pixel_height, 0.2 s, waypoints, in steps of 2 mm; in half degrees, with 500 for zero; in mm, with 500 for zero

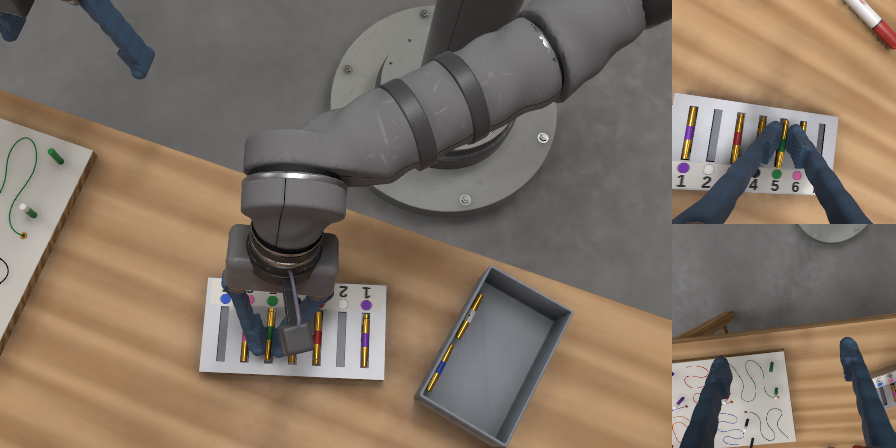R -252 644 382, 0 100 0, 96 0 -30, 124. L -63 774 105, -14 91 -38, -99 -13 6, 6. Camera 1618, 1 96 29, 100 -1 0

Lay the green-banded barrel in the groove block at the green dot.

R076041487 L269338419500499500501
